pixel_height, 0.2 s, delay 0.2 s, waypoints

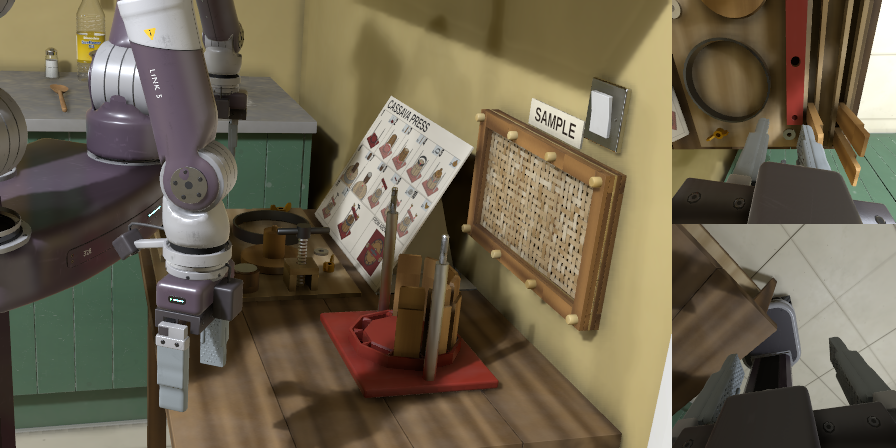R -118 481 866, 0 100 0, -26 0 -96, 94. L -191 457 1692, 1 100 0, -100 1 -6, 33. Base. Camera 624, 2 33 94, 100 -7 0

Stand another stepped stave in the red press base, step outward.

R193374143 L201151162501484501501 B501500499
